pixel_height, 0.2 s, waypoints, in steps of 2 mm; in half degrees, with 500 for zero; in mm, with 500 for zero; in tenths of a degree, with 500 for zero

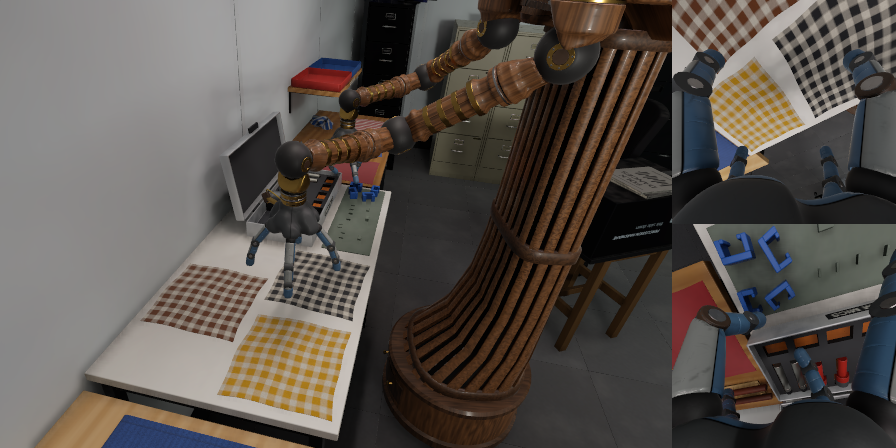R 75 699 1553, 0 100 0, -96 0 -29, 64, tips 0 -48 179, 146 0 157, 0 36 179, -146 0 157. L -72 640 830, 0 100 0, 2 0 100, 195, tips 0 110 179, 110 0 179, 0 -110 179, -110 0 179. Base. Camera 1640, 3 53 85, 100 -6 0

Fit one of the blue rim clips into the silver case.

R347169470500502500465t500520500i499500500m500484500r500500500 L292262500500500500500 B500500500
